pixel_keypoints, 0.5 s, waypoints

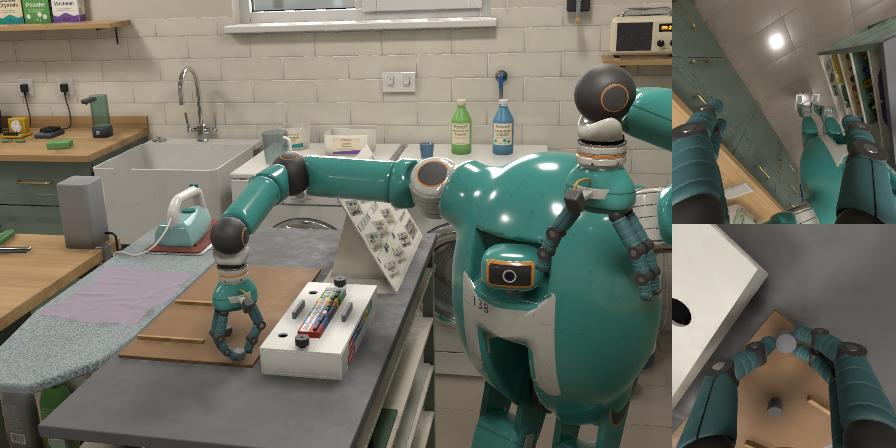R -190 246 1643, 5 95 30, -87 19 -46, 18, tips 0 -17 146, 12 18 146, -12 18 147. L 337 64 1083, 4 95 30, -73 -18 66, 126, tips 0 75 145, 12 -74 147, -12 -74 147. Base. Camera 1647, -5 -95 -30

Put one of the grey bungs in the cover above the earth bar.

R398591499408674496399677501t500514494i500491497m500489496 L761440500 B500500500
